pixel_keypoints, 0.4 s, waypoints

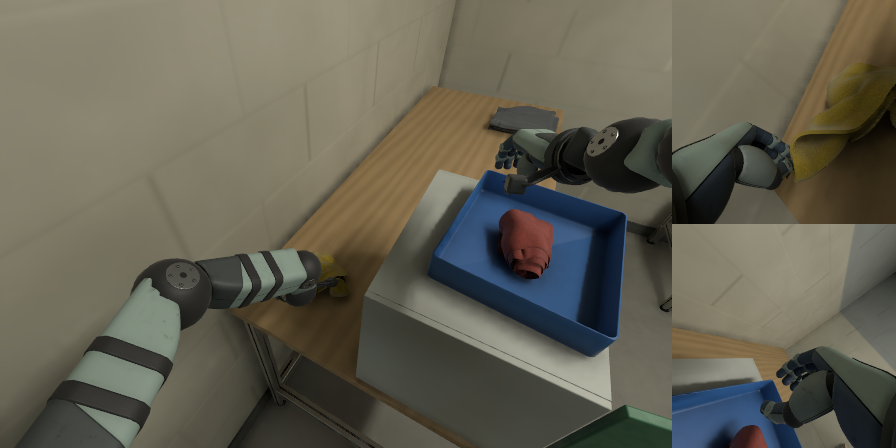R 271 -77 503, 1 43 90, 0 -90 43, 33, tips 12 16 104, 17 62 105, 3 62 105, -11 63 102. L -127 177 812, -5 67 74, 57 63 -53, 0, tips 12 -41 101, 19 -47 105, 4 -47 106, -11 -41 103. Base. Head 0 43. Camera 767, 0 -73 -69

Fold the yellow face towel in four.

R714345499t500500500i500500500m500500500r500500500 L447549471452594478449584478t506475483i496521489m500512494r500500500 B500500500
